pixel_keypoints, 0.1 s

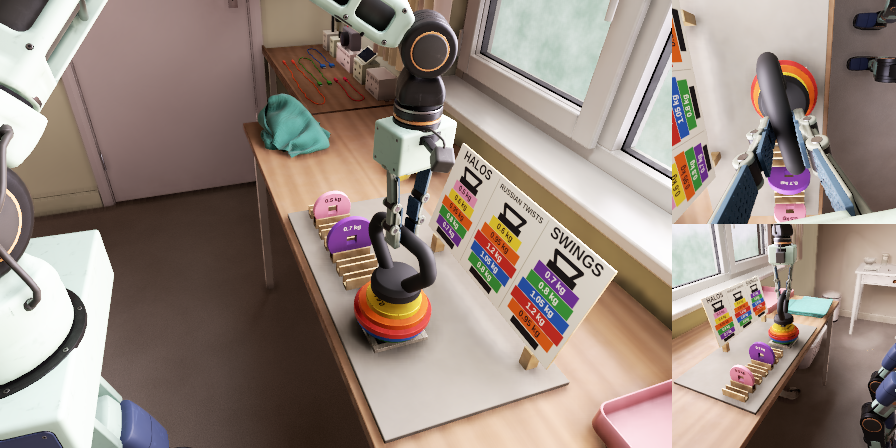R 103 10 731, -2 81 59, -85 30 -43, 24. Base. Camera 1421, 2 -80 -59

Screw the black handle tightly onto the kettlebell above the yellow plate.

R571411507570507502555516510
